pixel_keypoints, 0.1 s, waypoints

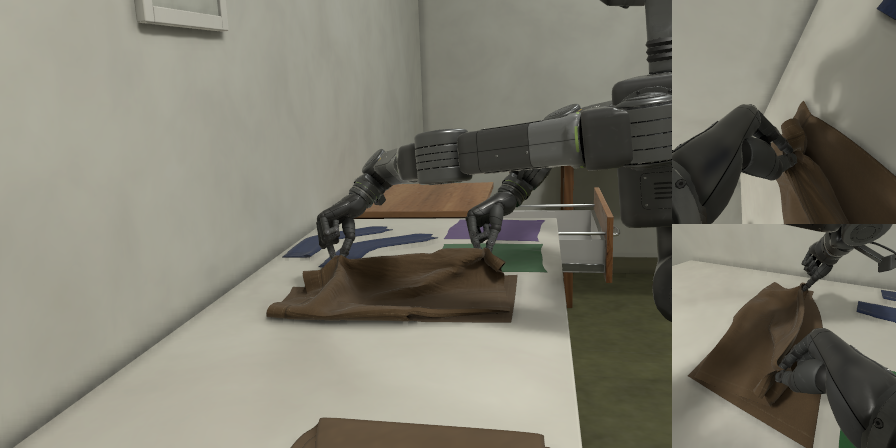R 314 54 1380, -4 91 -41, -99 3 17, 0, tips 14 45 125, 16 59 126, 7 45 63, -10 43 56, -22 42 51. L -3 73 1415, -2 94 -34, 99 -3 -16, 0, tips 17 -34 125, 17 -47 124, 6 -45 63, -10 -43 56, -22 -42 51. Base. Camera 1227, -7 -97 -21

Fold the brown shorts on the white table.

R647472517654545514644545514t506536481i508463480m500500500r500500500l501499502 L501479512505555509493556510t503464483i507532479m500500500r500500500l501501500 B500500500
